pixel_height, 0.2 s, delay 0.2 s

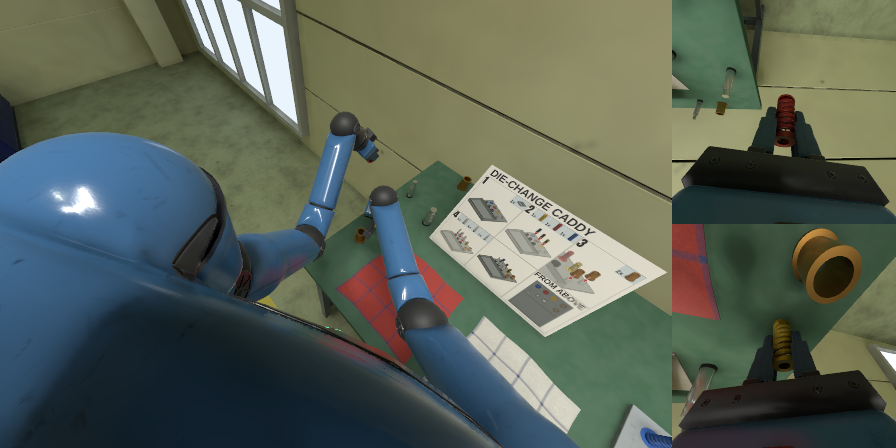R 156 727 478, 12 94 32, -94 0 35, 24. L 122 570 647, 44 78 44, -58 -13 81, 24. Base. Camera 760, 0 84 54, 100 0 0

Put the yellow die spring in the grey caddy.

R380214062501500500477 L370153190500500500476 B500500500
